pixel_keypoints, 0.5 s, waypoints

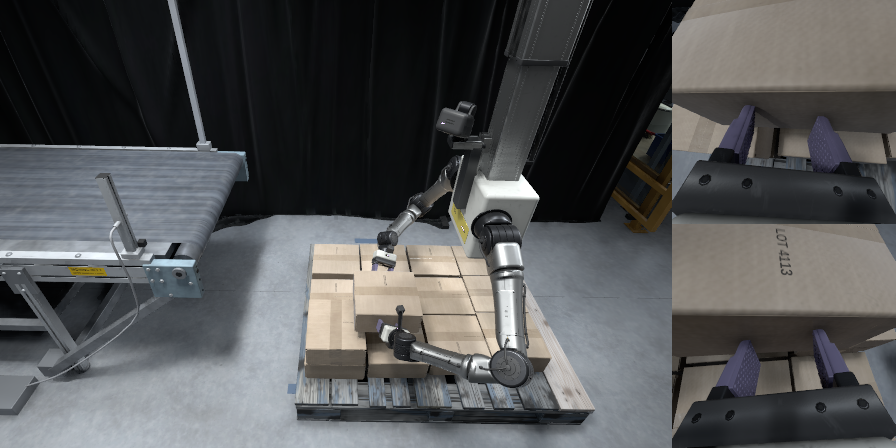R 199 225 1625, -21 91 -37, -93 -30 -21, 60. L 196 390 1403, -18 -10 98, 94 29 20, 60. Base. Camera 1621, 2 -80 -60

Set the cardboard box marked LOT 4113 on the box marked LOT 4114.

R549540493553582492537575492 L563667508559651506543644508 B531500500
